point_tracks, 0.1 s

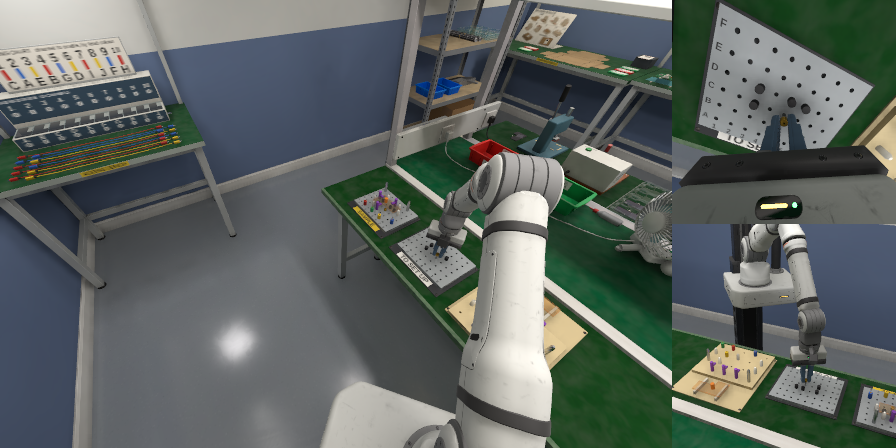R 356 101 954, 0 70 71, 88 35 -34, 11. Base. Camera 1551, 0 -70 -72
0: (447.4, 228.2, 0.868)
1: (432.8, 250.2, 0.959)
2: (441.6, 253.6, 0.949)
base: (0.000, 0.000, 0.000)

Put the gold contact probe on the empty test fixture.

0: (447.2, 228.6, 0.870)
1: (434.2, 251.1, 0.959)
2: (439.9, 253.3, 0.952)
